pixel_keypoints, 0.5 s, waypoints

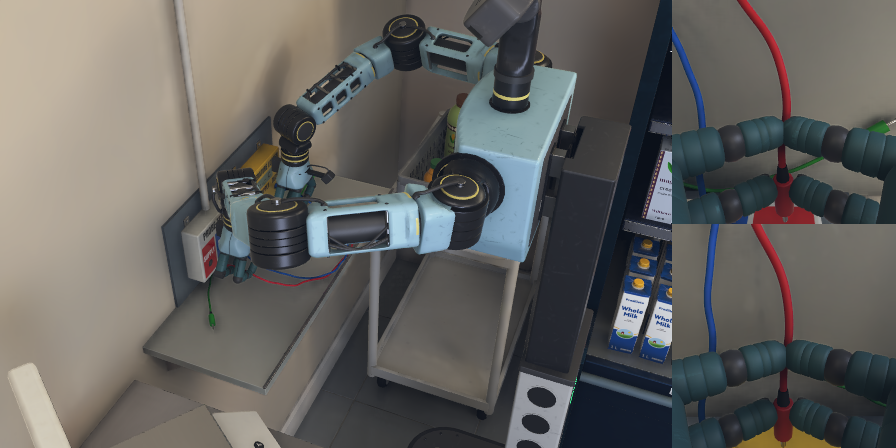R -91 -33 1797, -3 78 63, -39 57 -72, 0, tips 19 -5 109, 19 7 110, -19 10 109, -19 -11 109. L -188 103 1624, -2 78 63, -40 57 -72, 0, tips 19 6 109, 19 -7 109, -19 -11 109, -19 11 109. Camera 1152, -1 -79 -62

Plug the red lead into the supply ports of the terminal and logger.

R453409503t500502498i500495497m500496498r500504498 L399507503399579503404570503t500497498i500505497m500505497r500497498
